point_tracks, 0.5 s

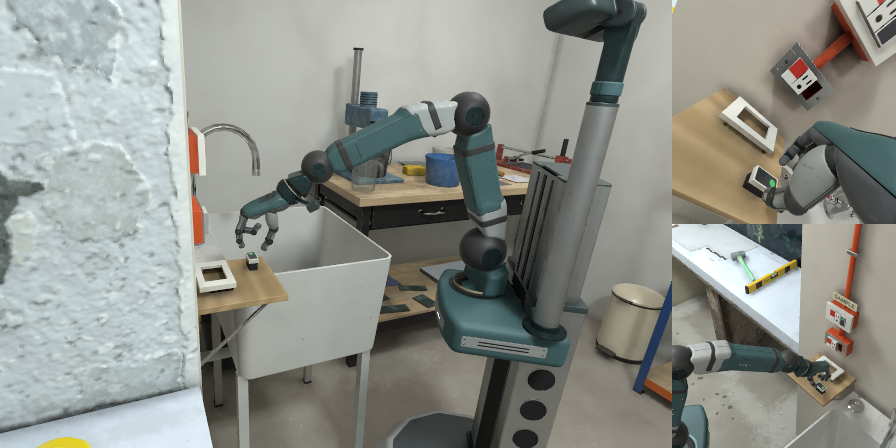R -195 47 978, -23 90 38, -95 -13 -26, 22, tips 15 21 124, 15 72 126, 7 43 74. Base. Camera 437, 6 -94 -33
0: (260.6, 196.2, 0.932)
1: (261.1, 244.2, 0.983)
2: (243.3, 242.1, 0.972)
3: (0.015, 0.021, 0.124)
4: (0.015, 0.072, 0.126)
5: (0.007, 0.043, 0.074)
base: (0.000, 0.000, 0.000)

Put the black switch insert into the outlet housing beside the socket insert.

0: (246.1, 204.4, 0.934)
1: (259.2, 250.6, 0.988)
2: (241.4, 252.3, 0.980)
3: (0.015, 0.021, 0.125)
4: (0.016, 0.072, 0.126)
